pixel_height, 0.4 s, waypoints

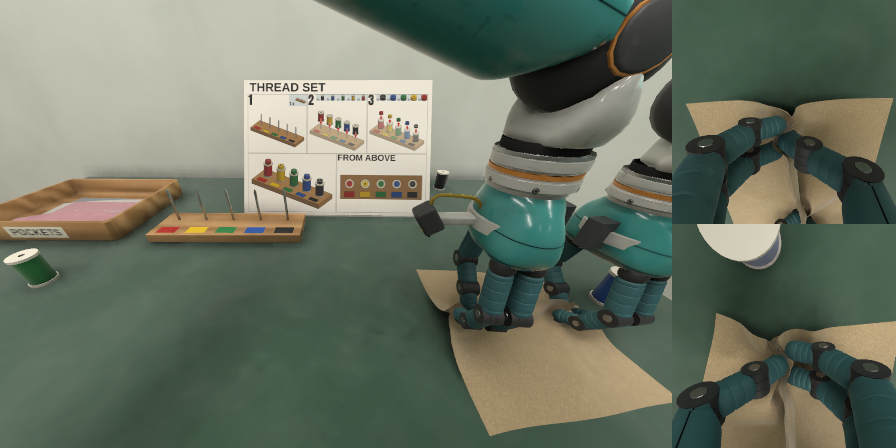R 292 243 186, -1 100 -2, 12 -1 -99, 0, tips 0 -6 140, 12 9 143, -12 8 143. L 153 215 166, 1 100 -2, 8 2 100, 0, tips 0 4 142, 12 -6 145, -12 -7 145. Base. Head 3 32. Camera 259, 0 53 85, 100 0 0

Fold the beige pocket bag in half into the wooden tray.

R565306018t500513494i500486496m500487496 L469307042500500500500t500484491i500515493m500515493 B500500500 E501500
